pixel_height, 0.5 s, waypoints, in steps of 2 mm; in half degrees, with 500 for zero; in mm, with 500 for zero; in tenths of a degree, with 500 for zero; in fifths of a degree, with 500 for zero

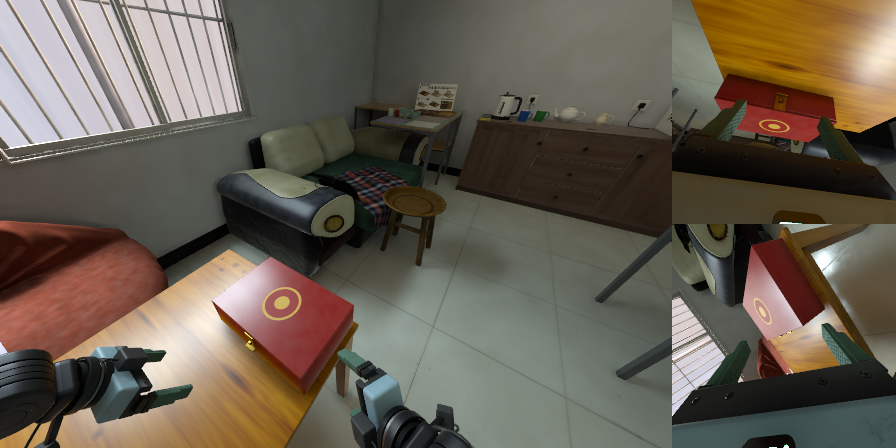R 28 478 167, -44 61 66, 21 78 -59, 100. L -330 497 194, 30 85 44, -82 0 57, 100. Base. Head 5 35. Camera 1249, 0 57 82, 100 0 0

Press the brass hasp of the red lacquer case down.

done
